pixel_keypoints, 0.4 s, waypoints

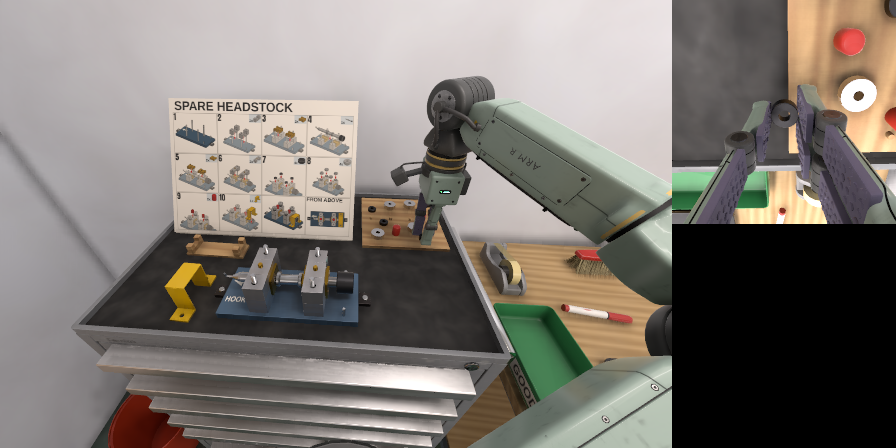R 184 18 527, 1 79 61, 9 -61 79, 19. Base. Camera 1348, 0 -80 -61

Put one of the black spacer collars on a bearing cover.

R536419312530521344529506337 B500500500
